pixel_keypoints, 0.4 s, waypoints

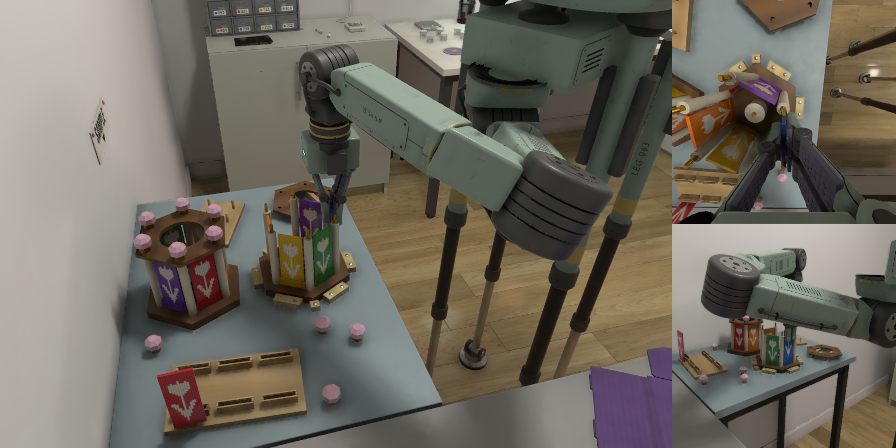R -9 -21 866, 0 81 58, 97 -15 20, 3. Base. Camera 617, -1 -81 -59

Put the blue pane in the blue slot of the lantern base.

R493390502489483503499481502 B500500500
